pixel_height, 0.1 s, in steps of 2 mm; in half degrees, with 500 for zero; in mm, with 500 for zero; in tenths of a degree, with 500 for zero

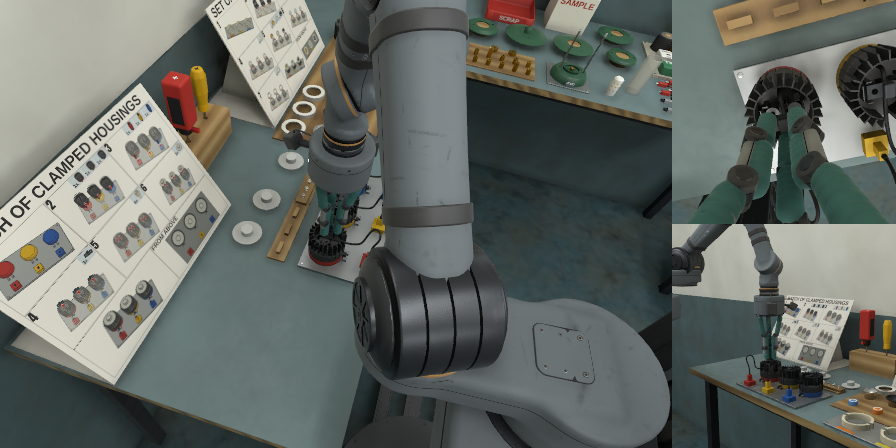R 53 628 497, -1 100 0, -21 0 98, 12. Base. Camera 1521, 8 78 62, 99 -10 0

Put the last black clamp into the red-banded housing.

R328227443500500500495 B500500500
